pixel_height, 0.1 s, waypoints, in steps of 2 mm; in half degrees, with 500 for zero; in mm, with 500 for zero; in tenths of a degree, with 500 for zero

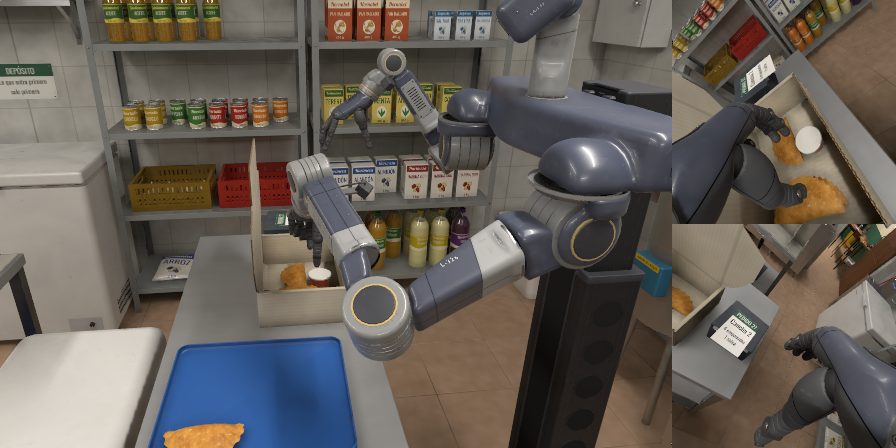R 29 348 1295, 0 100 0, -99 0 -11, 96, tips 15 -12 123, 21 106 124, 4 106 125, -13 107 122, -28 104 102. L -43 483 943, -1 100 1, 11 1 -99, 62, tips 15 -8 124, 24 -85 126, 6 -85 125, -10 -40 66, -21 -39 59. Base. Camera 1496, 0 41 91, 100 0 0

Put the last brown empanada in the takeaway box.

R346144574500500500500t500500500 L306273506500500500501t500501500i500500500m500500500r500500500l500500500 B500500500
